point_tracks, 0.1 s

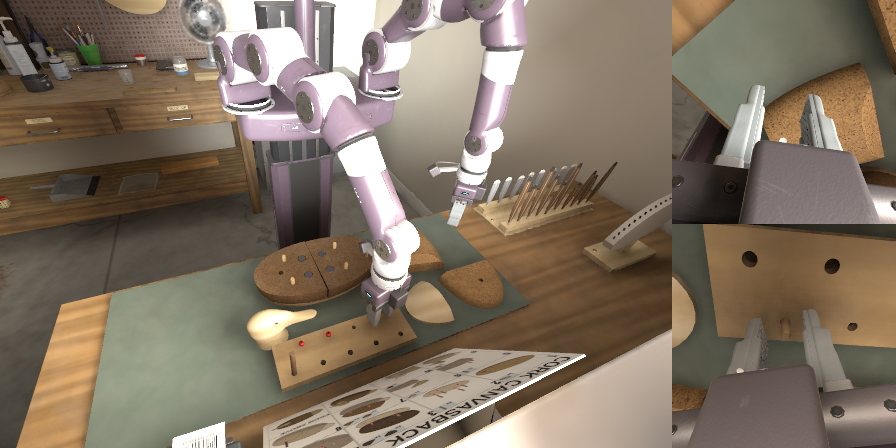R 97 199 684, -3 76 65, -80 37 -47, 32. L 324 -21 843, -4 75 65, -40 59 -70, 33. Base. Camera 644, 4 -76 -65
0: (386.3, 277.7, 0.606)
1: (387.0, 306.5, 0.696)
2: (370.0, 318.4, 0.672)
10: (467.4, 178.2, 0.764)
11: (452.0, 221.1, 0.824)
12: (454.5, 210.0, 0.861)
base: (0.000, 0.000, 0.000)

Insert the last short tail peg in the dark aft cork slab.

0: (386.1, 277.8, 0.606)
1: (381.6, 310.1, 0.689)
2: (375.1, 314.7, 0.680)
10: (467.3, 178.2, 0.764)
11: (452.0, 221.1, 0.824)
12: (454.5, 210.0, 0.861)
